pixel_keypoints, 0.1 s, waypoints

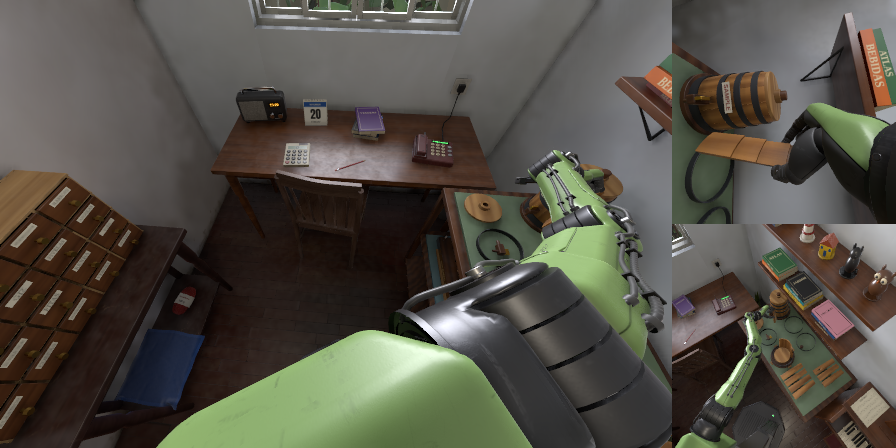R 720 -62 672, 58 75 32, 74 -65 18, 20, tips 15 23 124, 16 71 125, 6 45 63, -10 43 56. Base. Camera 1589, 0 -54 -84

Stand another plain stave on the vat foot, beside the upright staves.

R734422501742479497747472492t501517496i502484496m500500500r500499501 B500500500
